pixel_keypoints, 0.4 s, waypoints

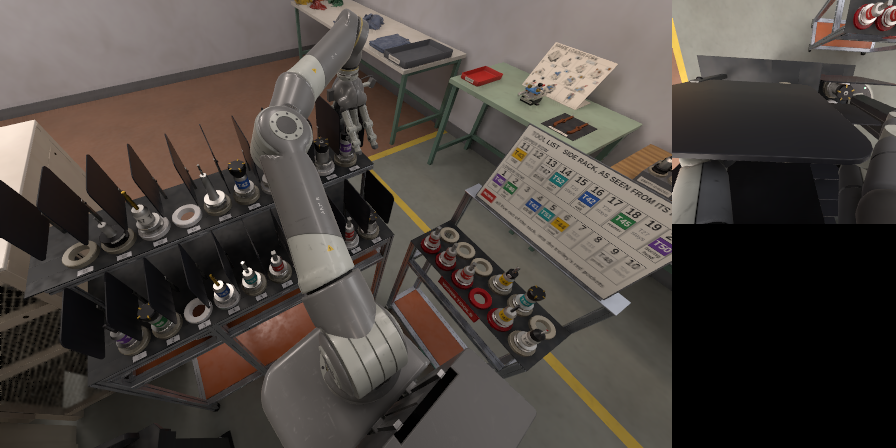R 33 -309 905, 0 62 79, 49 68 -54, 45, tips 0 -35 176, 30 123 158, 0 33 178, -30 124 157. Base. Head -40 52. Camera 1842, 0 -62 -79

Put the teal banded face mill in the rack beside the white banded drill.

R515253388507310405520326394t500499500i500502498m500500500r500500500 B500500500
